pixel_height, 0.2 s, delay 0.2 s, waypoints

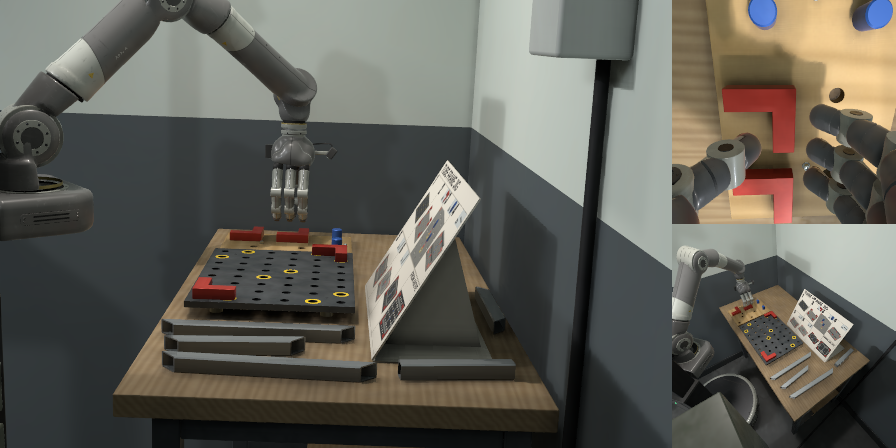R -91 407 2085, 0 100 -5, -5 -5 -100, 37, tips 0 -31 176, 30 29 178, 0 29 178, -30 29 178. Base. Camera 483, 1 21 98, 100 -4 0

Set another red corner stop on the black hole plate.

R290216060500500500499t500500500i500500500m500500500r500500500 B500500500
